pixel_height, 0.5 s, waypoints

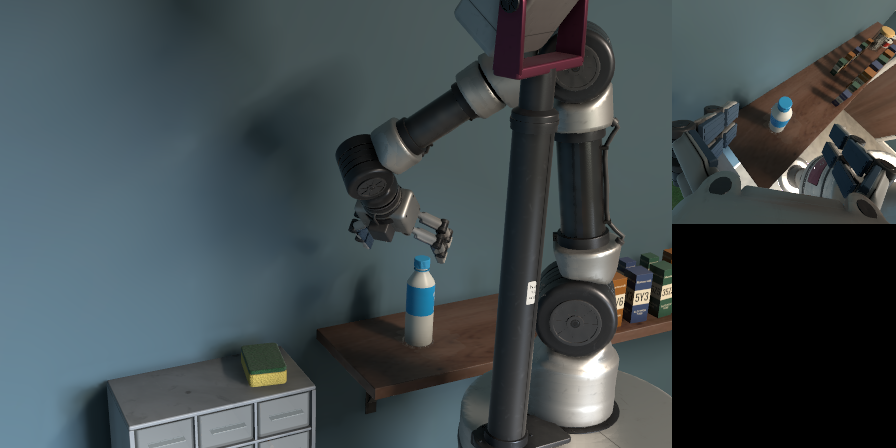R 130 590 1487, 32 71 63, 89 0 -45, 120. Camera 825, 1 35 94, 100 -2 0

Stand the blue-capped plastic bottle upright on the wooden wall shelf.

done
